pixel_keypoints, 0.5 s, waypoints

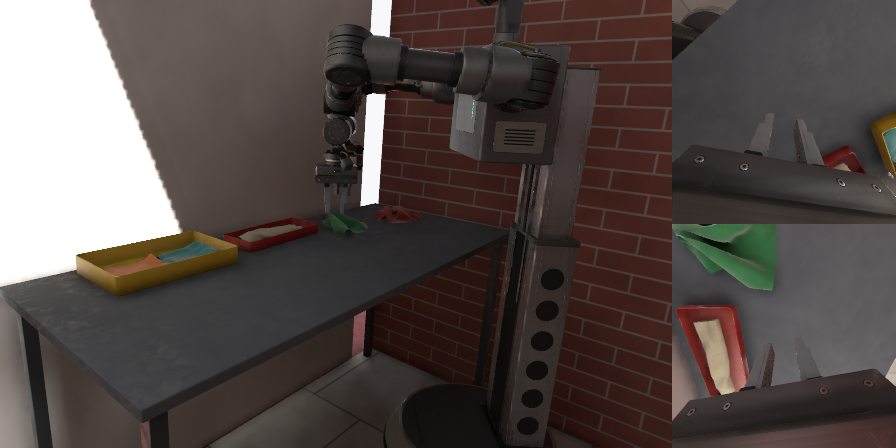R 21 -106 1533, -4 97 25, 91 14 -39, 29. L -3 -42 1281, -4 97 25, -100 -1 -10, 29. Base. Camera 448, 4 -97 -25

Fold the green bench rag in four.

R507395500 L500410500489476500507476500 B511498340
